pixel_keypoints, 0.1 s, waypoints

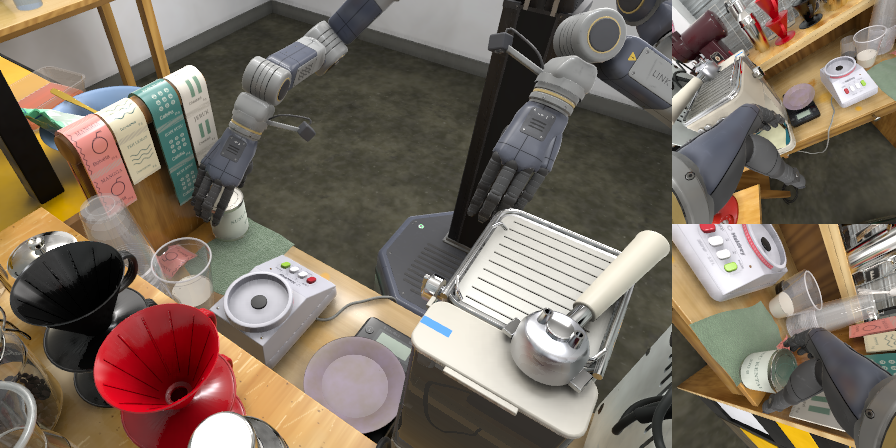R -209 -46 924, -31 59 75, -33 67 -66, 94, tips 15 -8 124, 21 102 126, 4 102 125, -12 102 122, -27 97 106. L 230 -51 720, -16 66 73, 51 -58 63, 93, tips 15 6 125, 21 -101 126, 4 -102 126, -12 -103 122, -28 -101 104. Camera 706, 0 -70 -71

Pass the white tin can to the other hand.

R400406512401446503378492519t500511500i500489500m500489500r500489500l499488503 L688348513653413515633473504t500503500i500499500m500500500r500500500l500502501
